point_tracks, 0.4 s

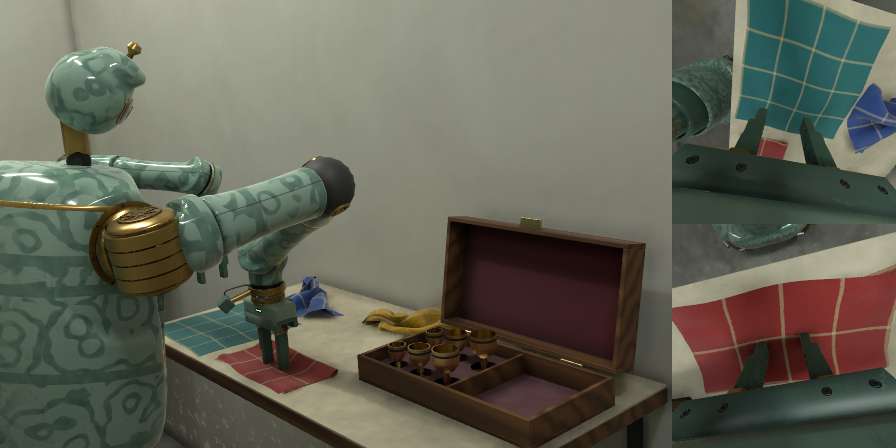R -115 259 1566, 10 97 22, -62 -11 77, 41. L -263 108 1752, 9 97 22, 79 -20 58, 43. Base. Camera 586, -8 -97 -21
0: (267.5, 299.1, 1.540)
1: (284.0, 362.9, 1.542)
2: (265.8, 355.3, 1.589)
10: (204.7, 219.0, 1.726)
11: (224.4, 270.3, 1.770)
12: (198.3, 277.3, 1.733)
base: (0.000, 0.000, 0.000)

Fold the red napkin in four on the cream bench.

0: (267.6, 300.4, 1.539)
1: (284.1, 364.3, 1.541)
2: (265.8, 356.6, 1.589)
10: (205.0, 219.1, 1.726)
11: (224.7, 270.5, 1.771)
12: (198.6, 277.5, 1.734)
